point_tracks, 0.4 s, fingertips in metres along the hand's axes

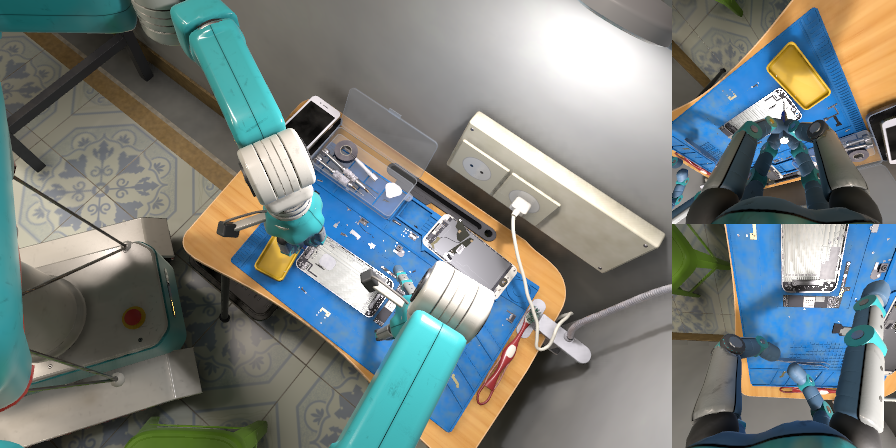R 108 159 700, -5 36 93, 99 -13 10, 16, tips 0 -15 111, 93 0 111, 0 14 111, -95 0 110. L -52 20 725, 6 39 92, -90 -37 22, 4, tips 0 8 123, 9 0 123, 0 -9 123, -10 0 124. Base. Camera 785, 5 -36 -93
0: (428.3, 317.5, 0.588)
1: (397.3, 333.8, 0.698)
2: (421.0, 330.0, 0.702)
3 thumb: (0.000, -0.015, 0.111)
4 index: (0.093, 0.000, 0.111)
5 middle: (0.000, 0.014, 0.111)
6 ring: (-0.095, 0.000, 0.110)
10: (288.6, 202.1, 0.614)
11: (293.7, 233.1, 0.727)
12: (307.5, 239.0, 0.722)
13 thumb: (0.000, 0.008, 0.123)
14 index: (0.009, 0.000, 0.123)
15 middle: (0.000, -0.009, 0.123)
16 ring: (-0.010, 0.000, 0.124)
base: (0.000, 0.000, 0.000)

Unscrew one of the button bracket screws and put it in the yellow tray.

0: (428.3, 317.4, 0.588)
1: (397.3, 333.7, 0.698)
2: (421.0, 329.9, 0.702)
4 index: (0.096, 0.000, 0.108)
5 middle: (0.000, 0.015, 0.111)
6 ring: (-0.096, 0.000, 0.108)
10: (288.5, 202.4, 0.617)
11: (294.6, 233.8, 0.729)
12: (306.3, 238.7, 0.725)
13 thumb: (0.000, 0.000, 0.119)
14 index: (-0.003, 0.002, 0.117)
15 middle: (0.000, 0.004, 0.117)
16 ring: (0.003, 0.002, 0.117)
